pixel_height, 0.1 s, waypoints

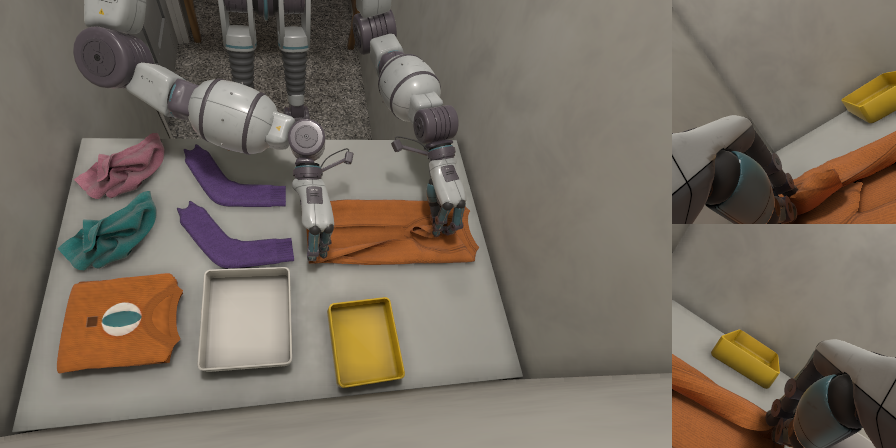R 59 785 292, 3 87 -50, 8 -50 -86, 0, tips 20 48 154, 36 58 154, 7 62 155. L 362 776 366, 14 87 -48, -24 50 83, 0, tips 21 -46 154, 32 -63 155, 6 -63 154. Base. Camera 822, 12 90 42, 99 -13 0

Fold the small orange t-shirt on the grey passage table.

R316250037501500500500t505531487i492486493m500490495 L438226045501500501500t504468487i496521491m500507496
